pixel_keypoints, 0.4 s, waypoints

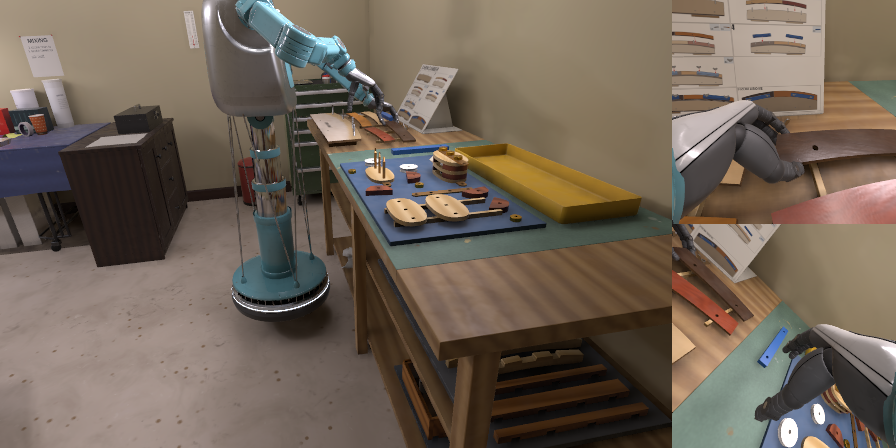R 101 -418 1458, 5 91 42, 99 -11 11, 90, tips 15 -6 124, 21 100 125, 4 100 126. L 248 -469 1887, 25 93 -26, -93 15 -35, 39, tips 15 -18 124, 22 -77 125, 4 -66 123. Base. Camera 1266, -5 -91 -41

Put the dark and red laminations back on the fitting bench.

R526272500511327500543323500t500500500i500500500m500500500 L545319505547353505556351503t502472494i498525494m501505499 B500500500
